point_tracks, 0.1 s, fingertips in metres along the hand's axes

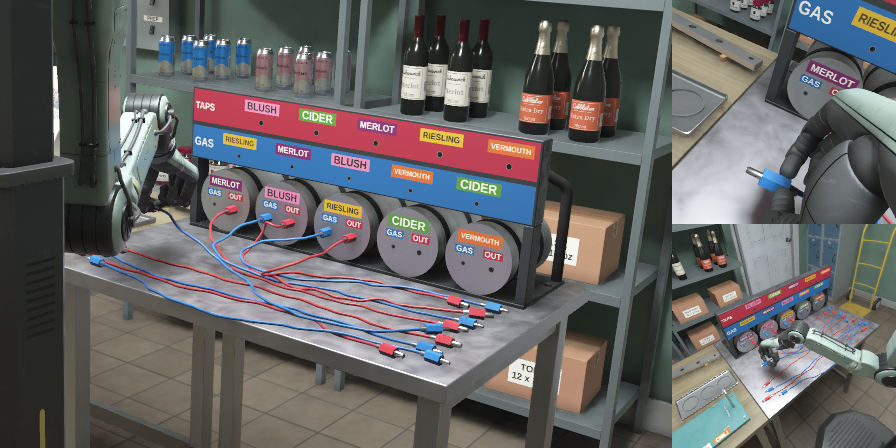R -346 -24 1870, -31 86 40, 52 -20 83, 3, tips 22 39 128, 25 69 131, 8 52 85, -13 49 76. Base. Camera 558, 7 -96 -25
0: (169.3, 154.9, 1.822)
1: (149.8, 211.7, 1.861)
2: (157.8, 209.5, 1.880)
3 thumb: (0.022, 0.039, 0.128)
4 index: (0.025, 0.069, 0.131)
5 middle: (0.008, 0.052, 0.085)
6 ring: (-0.013, 0.049, 0.076)
base: (0.000, 0.000, 0.000)

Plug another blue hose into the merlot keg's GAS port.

0: (170.4, 147.2, 1.826)
1: (152.6, 203.1, 1.871)
2: (160.7, 201.5, 1.886)
3 thumb: (0.022, 0.042, 0.128)
4 index: (0.025, 0.065, 0.129)
